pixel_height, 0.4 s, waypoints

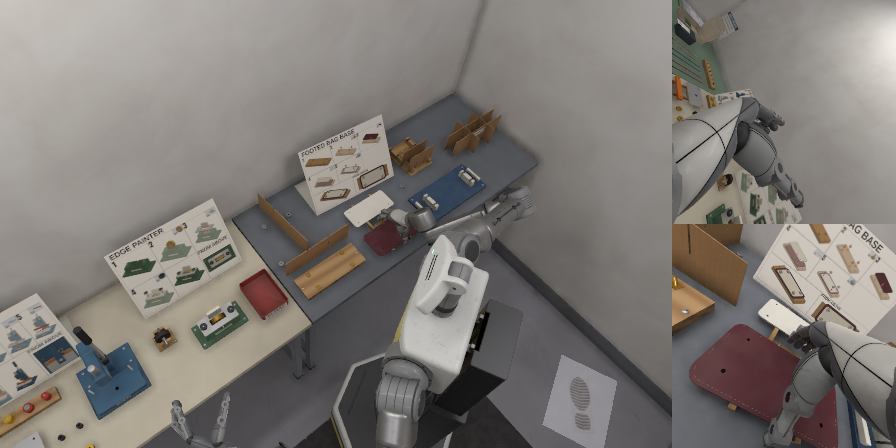R 308 1701 1076, -4 100 -3, -61 0 79, 104, tips 7 -23 126, 25 126 127, 6 125 127, -11 126 123. L -276 1247 280, -18 -17 97, 98 -2 18, 104, tips 9 10 133, 25 -112 135, 7 -113 135, -11 -113 131. Base. Camera 1735, 4 84 54, 100 -4 0

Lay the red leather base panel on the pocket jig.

R390233018500499500500t500500500i500499500m500500500r500501500 L201401488 B500500500
